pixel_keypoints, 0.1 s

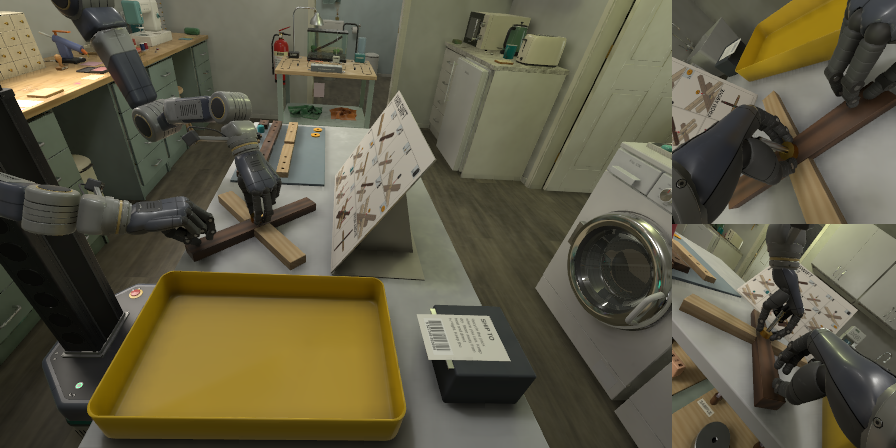R -275 26 674, 40 59 70, 81 -59 4, 12, tips 15 34 124, 24 60 126, 6 60 125, -10 40 66, -21 39 60. L -181 -21 752, -7 81 59, -62 -49 61, 20, tips 15 -28 124, 24 -63 125, 6 -63 125, -10 -40 58, -21 -40 52. Base. Camera 1276, 6 -81 -58

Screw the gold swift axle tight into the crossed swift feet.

R321463505357529504374511505t500490503i499500499m500500500r500500500l500500500 L416414499420481496421490502t501480494i498512496m500509497r499499499l500500500 B500500500
